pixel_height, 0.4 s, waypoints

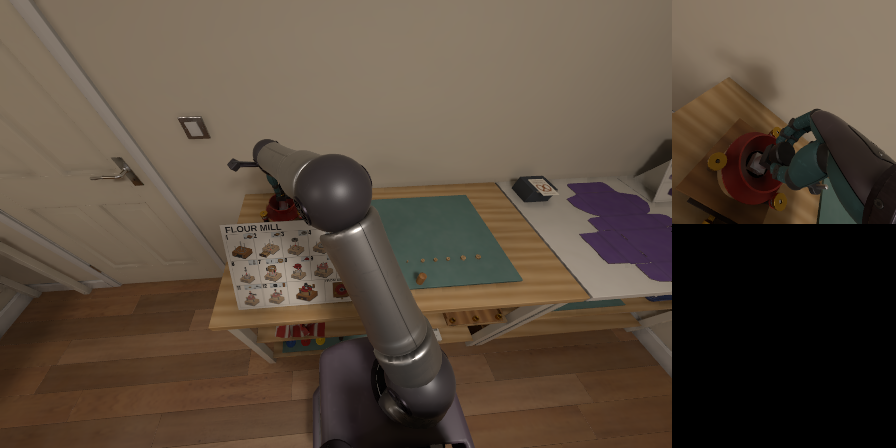R -202 526 609, 0 100 -1, -15 1 99, 27, tips 15 26 124, 24 67 125, 6 69 126, -10 41 58, -21 41 53. Base. Camera 759, 0 76 65, 100 0 0

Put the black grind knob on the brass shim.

R278188233501567500485t501510498i500496499m500494498r500501499l500501498 B500500500
